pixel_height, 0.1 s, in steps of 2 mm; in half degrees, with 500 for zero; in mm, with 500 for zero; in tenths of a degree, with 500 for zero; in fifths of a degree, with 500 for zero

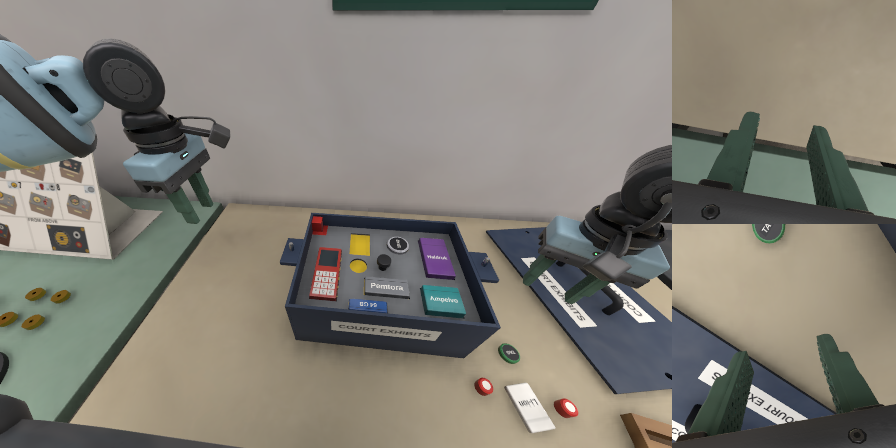R 371 342 209, 0 100 0, -82 1 57, 50. L -255 263 324, 0 100 0, -11 0 -99, 38. Base. Head 6 43. Camera 1304, 0 68 73, 100 0 0

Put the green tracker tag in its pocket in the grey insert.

R551292467500507500500 L198208521 B500500500 E500500
